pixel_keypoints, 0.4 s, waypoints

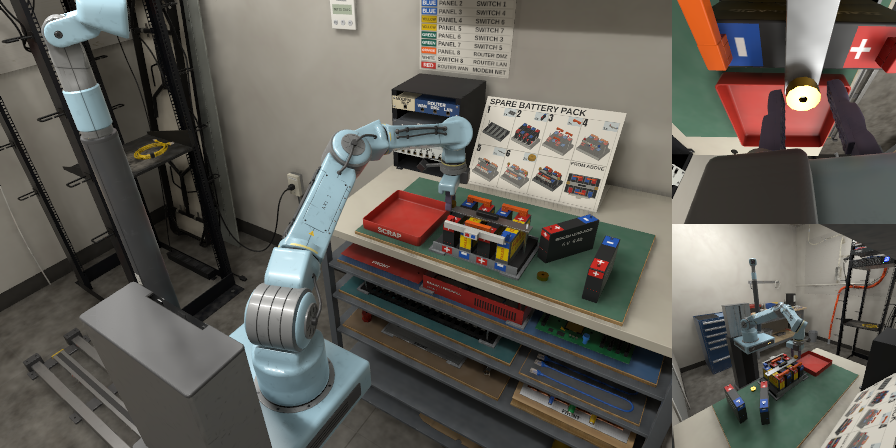R 326 -71 1352, 10 84 54, -40 53 -75, 36. Base. Camera 836, -9 -84 -54

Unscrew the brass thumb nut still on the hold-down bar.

R621405492628461479609466505 B500501500
